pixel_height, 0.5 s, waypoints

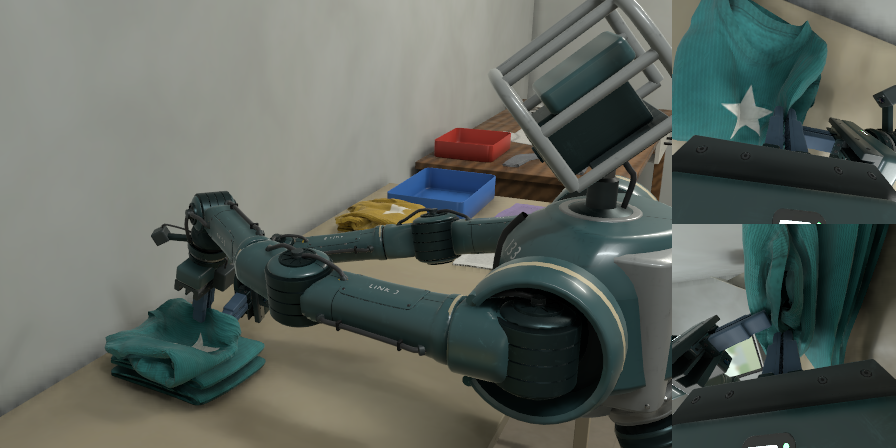R -190 596 1324, -43 29 -86, 4 95 30, 2. L -226 575 1318, -17 94 29, 47 -18 87, 5. Base. Camera 676, 0 30 95, 100 0 0

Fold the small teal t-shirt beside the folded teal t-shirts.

R223320081500500500498 L201309105500500501498
